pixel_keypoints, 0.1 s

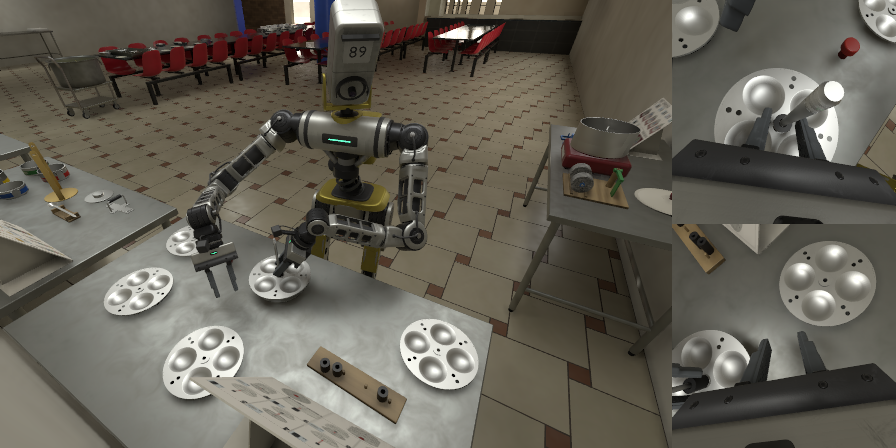R -302 180 844, 29 95 7, -88 30 -38, 38. L -176 132 938, -60 66 45, -5 -59 80, 34. Base. Camera 740, -1 -80 -60

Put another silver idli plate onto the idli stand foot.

R368555471387616459368624469 L465521491 B500500500
